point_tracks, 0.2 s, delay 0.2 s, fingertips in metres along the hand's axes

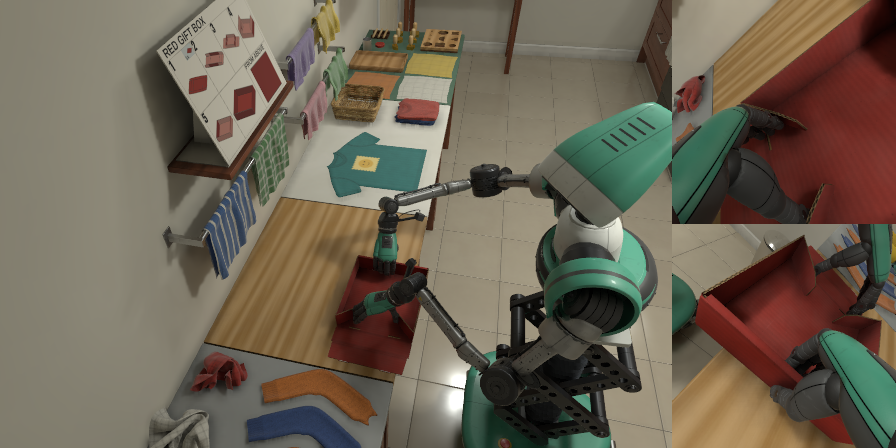R 184 149 1703, 8 67 73, -14 74 -66, 3, tips 17 41 123, 19 59 125, 4 58 124, -12 55 121, -27 59 108. L 125 284 1549, 6 73 68, 97 12 -22, 96, tips 16 10 123, 21 -105 124, 4 -106 125, -12 -107 122, -28 -103 103. Base. Camera 1303, -6 -73 -68
0: (390.0, 244.5, 1.615)
1: (390.3, 264.9, 1.710)
2: (389.8, 270.3, 1.695)
3 thumb: (0.017, 0.041, 0.123)
4 index: (0.019, 0.059, 0.125)
5 middle: (0.004, 0.058, 0.124)
6 ring: (-0.012, 0.055, 0.121)
7 little: (-0.027, 0.059, 0.108)
10: (375.8, 290.9, 1.468)
11: (395.0, 319.3, 1.537)
12: (357.5, 313.3, 1.562)
13 thumb: (0.016, 0.010, 0.123)
14 index: (0.021, -0.105, 0.124)
15 middle: (0.004, -0.106, 0.125)
16 ring: (-0.012, -0.107, 0.122)
17 little: (-0.028, -0.103, 0.103)
base: (0.000, 0.000, 0.000)

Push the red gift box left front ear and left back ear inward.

0: (390.0, 244.6, 1.614)
1: (390.3, 265.2, 1.709)
2: (389.8, 270.0, 1.696)
3 thumb: (0.017, 0.075, 0.104)
4 index: (0.020, 0.033, 0.113)
5 middle: (0.004, 0.049, 0.120)
6 ring: (-0.012, 0.052, 0.119)
7 little: (-0.026, 0.058, 0.108)
10: (376.6, 289.0, 1.474)
11: (395.7, 317.3, 1.543)
12: (358.3, 311.3, 1.568)
13 thumb: (0.016, 0.007, 0.124)
16 ring: (-0.012, -0.106, 0.122)
17 little: (-0.028, -0.104, 0.103)
